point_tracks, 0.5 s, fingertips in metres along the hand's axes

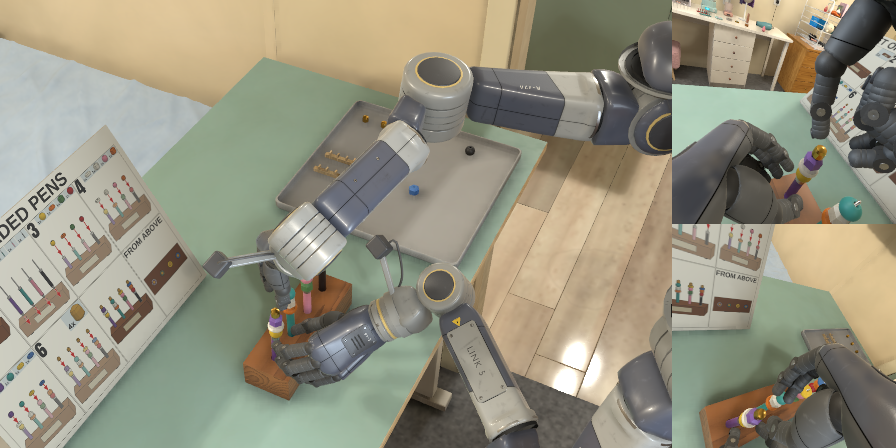R -79 93 1233, 0 71 70, -28 -67 69, 20, tips 14 30 124, 24 65 125, 6 65 125, -10 40 66, -21 39 58. L -65 163 1278, -68 9 73, 55 -59 59, 25, tips 15 -27 124, 21 -66 125, 4 -67 125, -12 -66 121, -28 -69 110. Base. Camera 1111, 0 -72 -70
0: (273.4, 229.0, 1.149)
1: (280.7, 302.2, 1.219)
2: (273.9, 280.9, 1.247)
3 thumb: (0.014, 0.030, 0.124)
4 index: (0.024, 0.065, 0.125)
5 middle: (0.006, 0.065, 0.125)
6 ring: (-0.010, 0.040, 0.066)
7 little: (-0.021, 0.039, 0.058)
10: (347.9, 338.9, 1.191)
11: (298.3, 328.3, 1.291)
12: (279.8, 349.2, 1.265)
13 thumb: (0.015, -0.027, 0.124)
14 index: (0.021, -0.066, 0.125)
15 middle: (0.004, -0.067, 0.125)
16 ring: (-0.012, -0.066, 0.121)
17 little: (-0.028, -0.069, 0.110)
base: (0.000, 0.000, 0.000)

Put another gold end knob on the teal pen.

0: (308.1, 162.8, 1.230)
1: (315.5, 234.7, 1.300)
2: (304.2, 216.9, 1.327)
3 thumb: (0.014, 0.029, 0.124)
5 middle: (0.006, 0.064, 0.125)
7 little: (-0.021, 0.039, 0.060)
10: (355.3, 313.2, 1.234)
11: (305.6, 305.9, 1.333)
12: (288.7, 325.6, 1.307)
